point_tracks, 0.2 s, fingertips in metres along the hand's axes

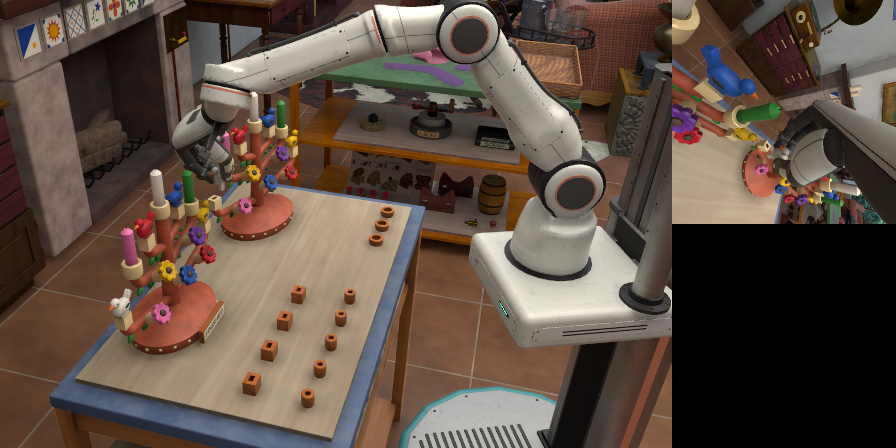R -247 -106 1397, 26 54 80, -89 -19 42, 12, tips 21 51 175, 33 84 178, 8 84 177, -15 61 79, -31 60 72. Base. Camera 879, 3 -85 -52
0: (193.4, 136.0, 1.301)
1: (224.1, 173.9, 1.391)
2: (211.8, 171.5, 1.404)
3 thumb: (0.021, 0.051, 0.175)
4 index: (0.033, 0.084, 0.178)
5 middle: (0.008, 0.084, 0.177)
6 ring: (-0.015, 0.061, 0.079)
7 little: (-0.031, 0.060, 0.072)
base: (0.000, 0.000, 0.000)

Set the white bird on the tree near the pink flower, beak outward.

0: (185.6, 141.0, 1.331)
1: (214.0, 176.8, 1.424)
2: (206.6, 175.2, 1.432)
3 thumb: (0.023, 0.068, 0.169)
4 index: (0.032, 0.074, 0.174)
5 middle: (0.008, 0.076, 0.174)
6 ring: (-0.015, 0.062, 0.079)
7 little: (-0.031, 0.060, 0.073)
